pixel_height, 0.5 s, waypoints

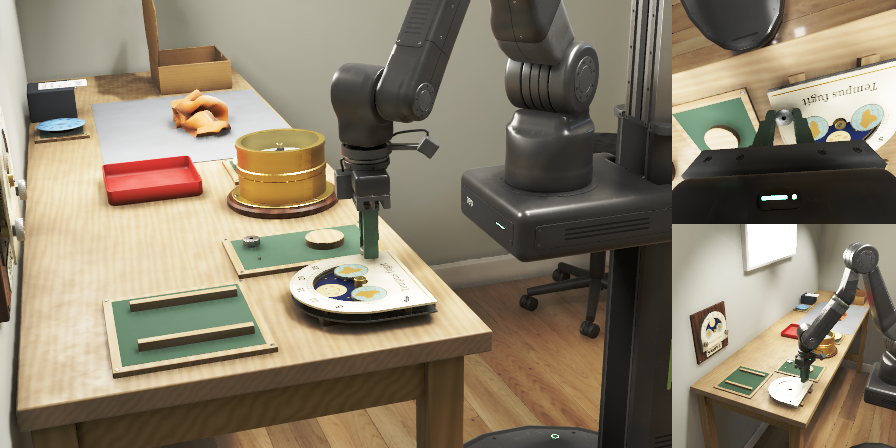R 28 519 1311, 0 100 0, 12 0 -99, 25. Base. Camera 564, -1 35 94, 100 4 0

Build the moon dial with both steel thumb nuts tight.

R368244046500628500476 B500500500
